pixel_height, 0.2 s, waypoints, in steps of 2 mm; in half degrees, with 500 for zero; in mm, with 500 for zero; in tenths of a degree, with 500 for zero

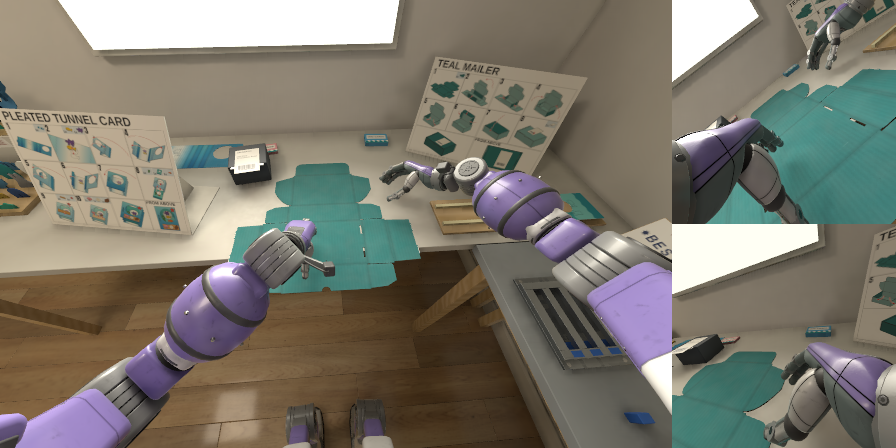R 154 473 485, -72 69 -6, -11 -2 99, 65, tips 15 7 124, 21 87 126, 4 87 125, -12 87 122. L -68 490 276, 1 100 7, -8 7 -99, 96, tips 15 12 123, 21 -106 124, 4 -106 125, -12 -107 122. Base. Camera 1329, 0 80 59, 100 0 0

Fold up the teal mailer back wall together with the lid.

R386184429495504518501t500500500i500500500m500500500r500501500 L310252418i500500500m500500500 B500500500
